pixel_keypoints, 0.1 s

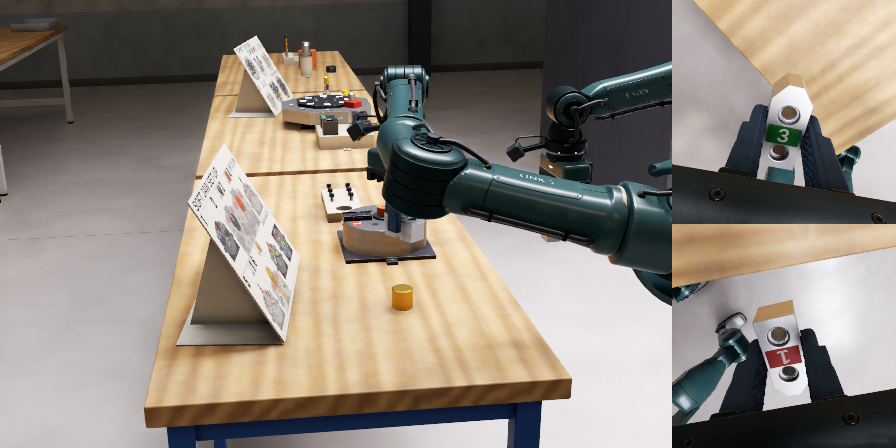R 392 2 1522, 3 95 32, -15 -31 94, 28. L 103 -4 1347, 2 94 33, 75 -23 62, 28. Base. Camera 692, -2 -95 -32

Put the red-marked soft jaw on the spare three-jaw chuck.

R726399499725503508720497491 L566381499570492493561497506 B500482513
